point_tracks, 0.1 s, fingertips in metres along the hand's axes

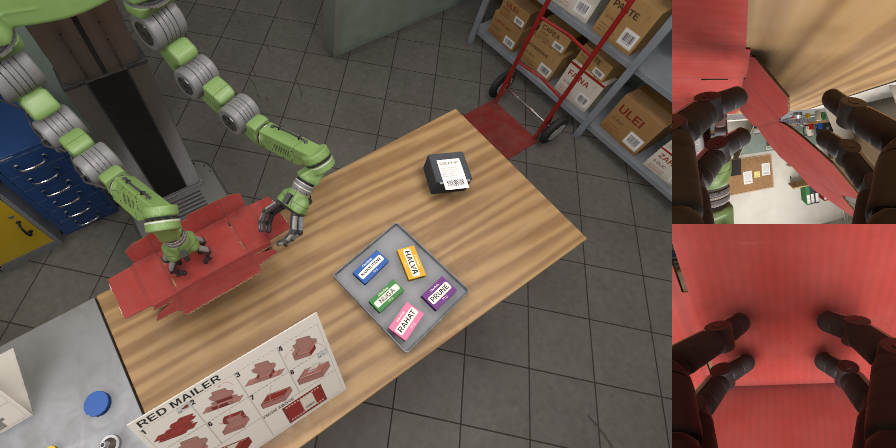R -420 110 1213, -2 49 87, 84 -47 28, 49, tips 19 -33 146, 18 33 146, -18 33 147, -18 -33 146. L -178 32 1210, -51 84 16, 76 53 -38, 55, tips 18 36 146, 18 -35 147, -18 -36 147, -18 36 146. Base. Camera 2009, 4 -47 -88
0: (178.1, 242.3, 1.109)
1: (179.7, 266.6, 1.204)
2: (202.0, 254.8, 1.223)
3 thumb: (0.019, -0.033, 0.146)
4 index: (0.018, 0.033, 0.146)
5 middle: (-0.018, 0.033, 0.147)
6 ring: (-0.018, -0.033, 0.146)
10: (294.2, 198.9, 1.190)
11: (283.0, 241.3, 1.196)
12: (264.8, 227.2, 1.224)
13 thumb: (0.018, 0.036, 0.146)
14 index: (0.018, -0.035, 0.147)
15 middle: (-0.018, -0.036, 0.147)
16 ring: (-0.018, 0.036, 0.146)
base: (0.000, 0.000, 0.000)

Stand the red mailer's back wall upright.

0: (179.4, 243.8, 1.123)
1: (179.5, 268.5, 1.217)
2: (203.9, 255.7, 1.239)
3 thumb: (0.018, -0.034, 0.147)
4 index: (0.018, 0.039, 0.148)
6 ring: (-0.018, -0.034, 0.146)
10: (293.7, 200.2, 1.192)
11: (283.0, 242.6, 1.197)
12: (264.7, 228.8, 1.226)
14 index: (0.018, -0.036, 0.147)
